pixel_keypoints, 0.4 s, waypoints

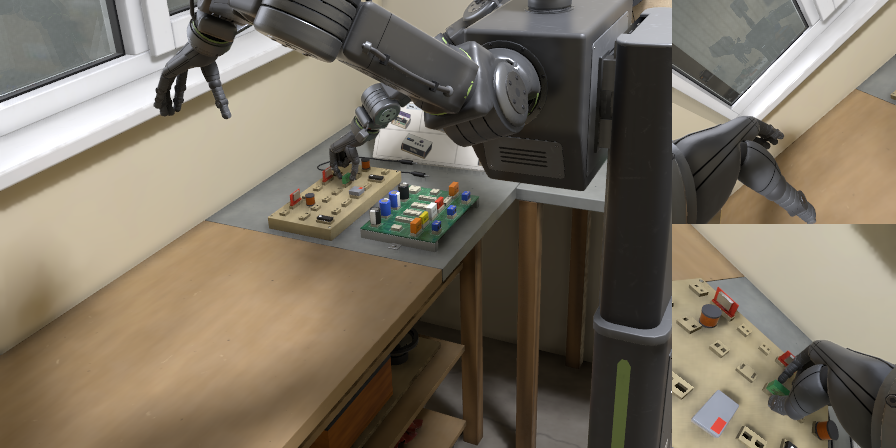R 23 -111 1892, 9 89 44, -86 -16 49, 9, tips 12 23 104, 13 54 105, 5 36 63, -8 34 55, -18 33 50. L -206 -173 1244, 9 89 44, 86 16 -49, 81, tips 13 10 103, 18 -89 104, 3 -90 105, -11 -90 102, -24 -88 86. Base. Camera 796, -9 -89 -44

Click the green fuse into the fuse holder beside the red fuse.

R504353500512428501504425499t500506500i500494500m500500500r500500500l500500500 L350210500390333500338324500 B500500500
